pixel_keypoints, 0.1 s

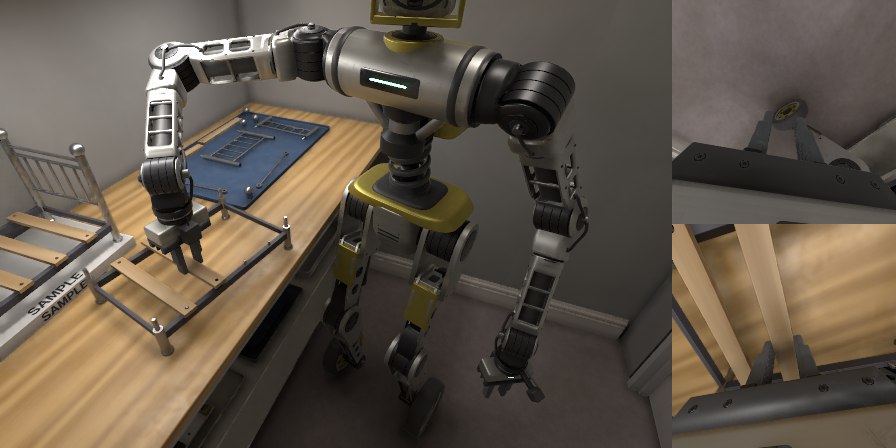R -305 81 793, -1 79 61, 56 -50 66, 28. L 399 421 955, 0 79 61, -99 7 -9, 30. Base. Camera 1430, 0 -79 -62

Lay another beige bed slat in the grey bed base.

R341489505351562516358554493 B500500500
